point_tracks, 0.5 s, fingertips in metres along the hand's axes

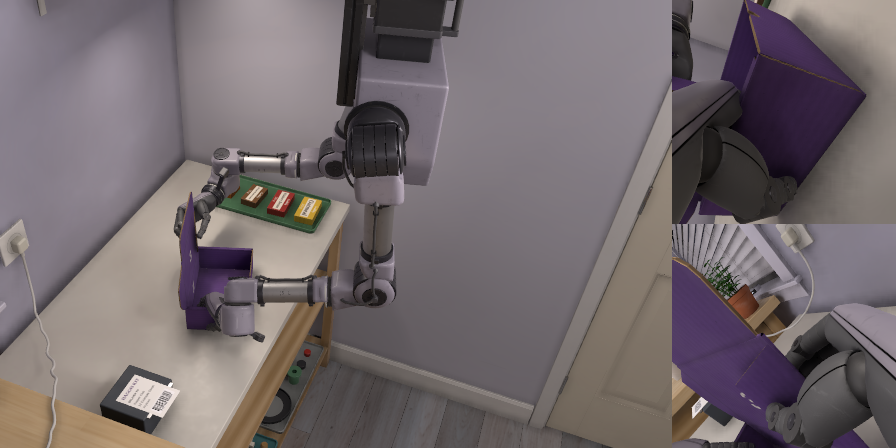R -367 29 1840, 21 81 -56, -97 10 -22, 11, tips 14 35 122, 22 60 124, 5 61 124, -12 63 121, -31 60 109. L -314 255 1795, -56 56 61, -2 73 -68, 3, tips 11 -39 122, 21 -57 124, 5 -58 124, -12 -60 121, -31 -62 109. Base. Camera 1380, 7 -77 -64
0: (189.2, 197.7, 1.907)
1: (199.4, 233.5, 1.843)
2: (187.5, 234.6, 1.836)
3 thumb: (0.014, 0.035, 0.122)
4 index: (0.022, 0.060, 0.124)
5 middle: (0.005, 0.061, 0.124)
6 ring: (-0.012, 0.063, 0.121)
7 little: (-0.031, 0.060, 0.109)
10: (233.1, 300.3, 1.721)
11: (210.2, 327.4, 1.787)
12: (211.5, 319.8, 1.803)
13 thumb: (0.011, -0.039, 0.122)
14 index: (0.021, -0.057, 0.124)
15 middle: (0.005, -0.058, 0.124)
16 ring: (-0.012, -0.060, 0.121)
17 little: (-0.031, -0.062, 0.109)
base: (0.000, 0.000, 0.000)

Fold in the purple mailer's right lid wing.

0: (189.9, 195.3, 1.910)
1: (204.6, 231.1, 1.852)
2: (183.9, 233.2, 1.841)
3 thumb: (0.015, 0.020, 0.124)
4 index: (0.023, 0.075, 0.124)
5 middle: (0.005, 0.073, 0.125)
6 ring: (-0.013, 0.075, 0.121)
7 little: (-0.033, 0.072, 0.109)
10: (234.4, 303.5, 1.733)
11: (212.4, 330.3, 1.800)
12: (213.5, 323.7, 1.814)
13 thumb: (0.018, -0.062, 0.112)
14 index: (0.020, -0.043, 0.119)
15 middle: (0.005, -0.054, 0.122)
16 ring: (-0.012, -0.057, 0.120)
17 little: (-0.031, -0.060, 0.109)
